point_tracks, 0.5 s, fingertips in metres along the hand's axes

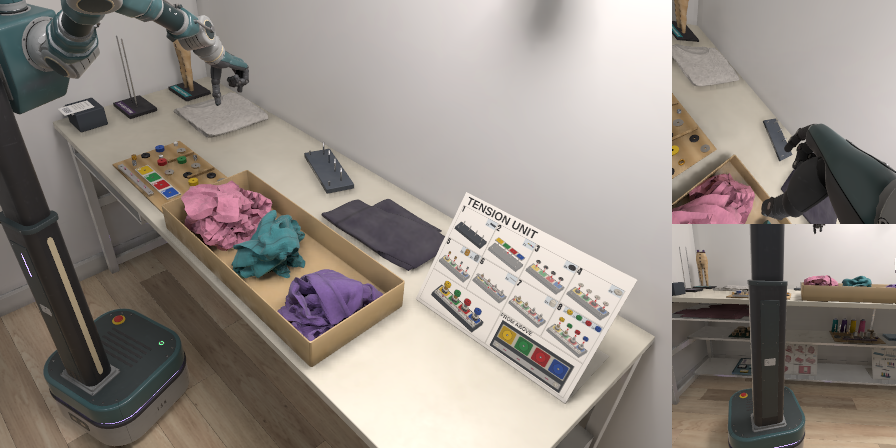R -285 -350 1524, 0 80 60, 54 -51 68, 50, tips 15 0 125, 15 86 122, 6 43 75, -10 40 67, -22 39 60. Base. Camera 1827, 0 -80 -60
0: (223.8, 49.0, 1.452)
1: (220.3, 97.6, 1.500)
2: (237.6, 88.4, 1.547)
3 thumb: (0.015, 0.000, 0.125)
4 index: (0.015, 0.086, 0.122)
5 middle: (0.006, 0.043, 0.075)
6 ring: (-0.010, 0.040, 0.067)
7 little: (-0.022, 0.039, 0.060)
base: (0.000, 0.000, 0.000)

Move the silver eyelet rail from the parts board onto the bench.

0: (223.3, 82.5, 1.543)
1: (223.0, 125.1, 1.601)
2: (233.3, 119.7, 1.629)
3 thumb: (0.017, 0.022, 0.106)
4 index: (0.016, 0.069, 0.108)
5 middle: (0.006, 0.044, 0.075)
7 little: (-0.021, 0.039, 0.060)
